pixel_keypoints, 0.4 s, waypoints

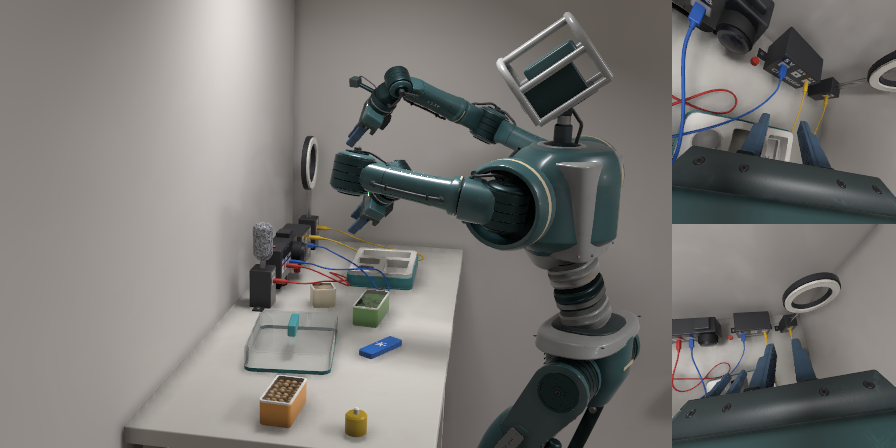R 43 -221 2204, -52 60 60, 18 -61 77, 22. L 48 -5 2169, -50 53 69, 15 -73 67, 40. Base. Camera 666, 2 -97 -25

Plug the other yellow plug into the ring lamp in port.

done
